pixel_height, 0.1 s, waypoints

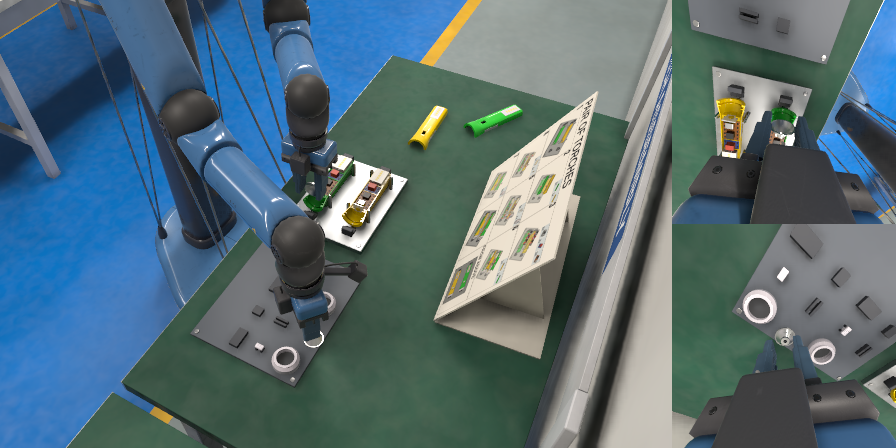R -67 887 544, 1 100 0, -35 0 94, 26. L -68 851 835, -2 100 0, -90 -2 44, 34. Base. Camera 940, -2 75 66, 100 2 0

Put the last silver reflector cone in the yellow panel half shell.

R307324052500500499500 L309190079501505497494 B501500500
